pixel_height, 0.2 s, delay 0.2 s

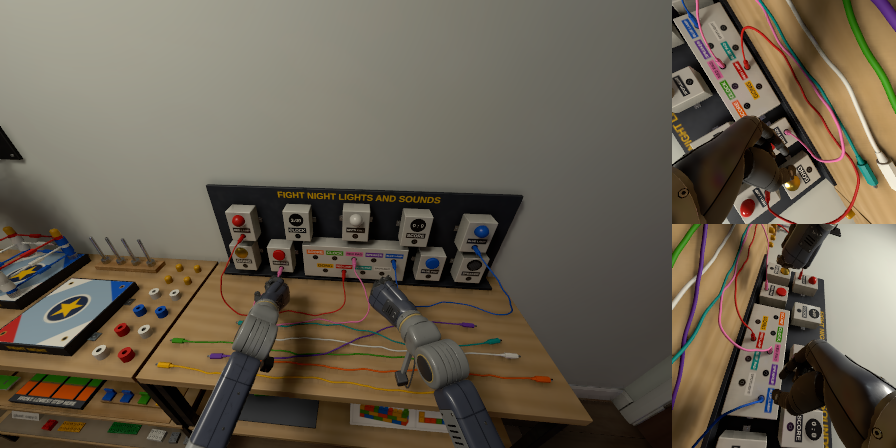R 138 494 445, 29 38 88, -88 -25 40, 8, tips 15 31 125, 15 63 126, 6 44 74, -10 40 66, -21 39 59. L -209 538 476, -67 33 66, -74 -20 -65, 7, tips 15 -31 125, 15 -63 125, 7 -43 74, -10 -40 66, -21 -39 60. Base. Camera 626, 0 54 84, 100 0 0

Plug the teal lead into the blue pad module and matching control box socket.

R424301129497527509501t500501500i500500500m500500500r500500500l501500499 L254298087504474488500t500500500i500500500m500500500r500500500l500500500 B500500500
